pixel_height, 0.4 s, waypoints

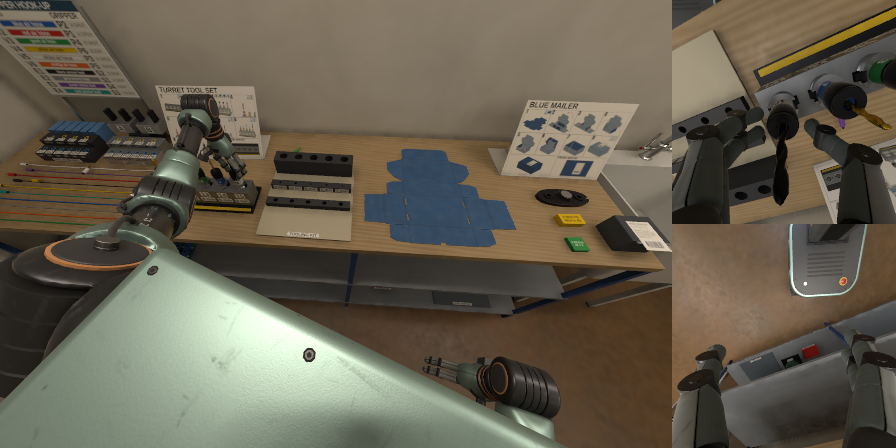R 308 690 -18, 0 100 1, -91 0 42, 126, tips 0 -75 146, 12 74 147, -12 74 147. L -370 574 603, 0 100 0, -87 0 49, 44, tips 0 31 146, 12 -30 147, -12 -30 147. Base. Head 24 57. Camera 737, 0 84 55, 100 0 0

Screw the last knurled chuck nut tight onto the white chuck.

R456378047500500500500t500500500i500500500m500500500 L231167181500500500501t500500500i500500500m500500500 B500500500 E500500
